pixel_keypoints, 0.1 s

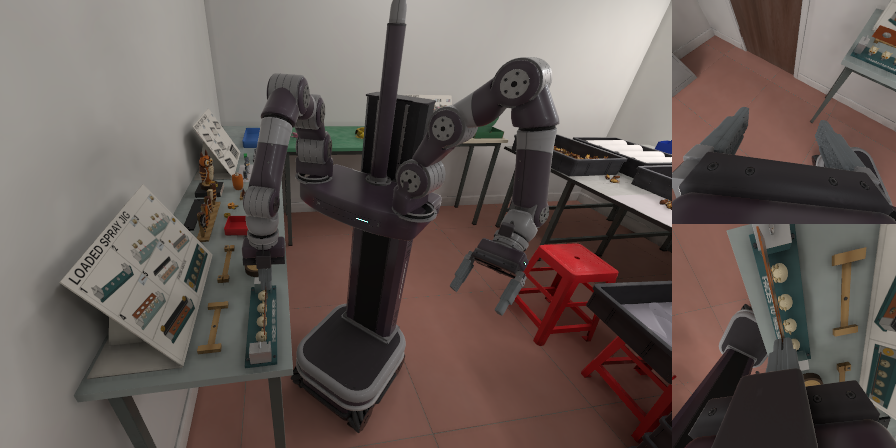R -175 147 795, -7 87 49, -99 2 -16, 1. L 304 155 687, -56 82 -12, -60 -31 74, 94. Base. Camera 650, 4 -86 -51

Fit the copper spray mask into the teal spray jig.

R428534509433593508428593509 L667537500616588500665625500 B500500500
